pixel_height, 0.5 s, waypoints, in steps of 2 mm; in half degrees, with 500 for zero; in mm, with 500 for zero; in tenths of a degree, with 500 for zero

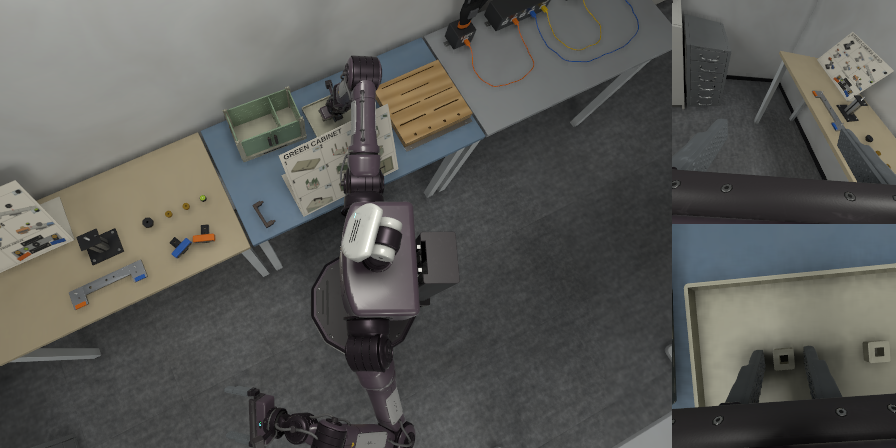R 4 1579 907, -15 94 31, 90 0 45, 38. L -251 1227 -159, -90 42 11, -3 -33 94, 110. Base. Camera 2406, 2 96 27, 100 -2 0

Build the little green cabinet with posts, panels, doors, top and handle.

R330114413500500500462 L230411590500500500500 B500500500
